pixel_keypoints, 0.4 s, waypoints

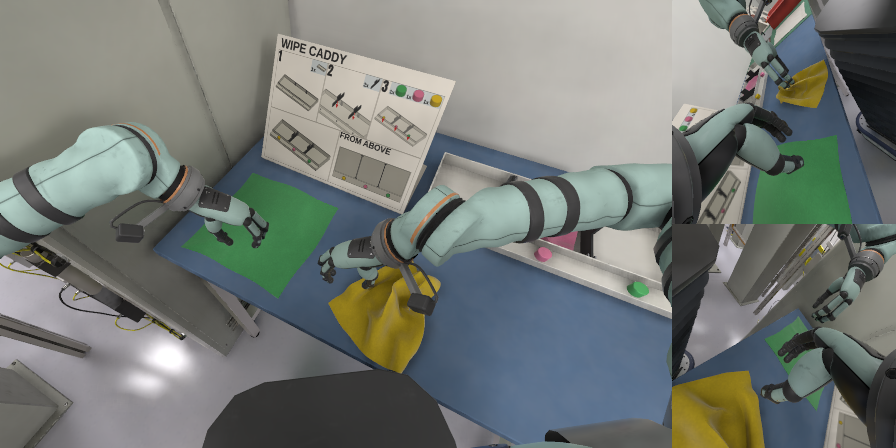R 20 91 484, -1 57 82, -96 -23 15, 46, tips 13 10 105, 20 68 105, 5 68 106. L -159 27 497, -1 57 82, -100 4 -4, 31, tips 13 -18 105, 20 -61 105, 5 -61 105. Base. Camera 577, 1 -57 -82

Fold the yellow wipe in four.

R515524499533589499491573500t500500500i500500500m500500500 L384453499390523499423521500t500500500i500500500m500500500 B500509532
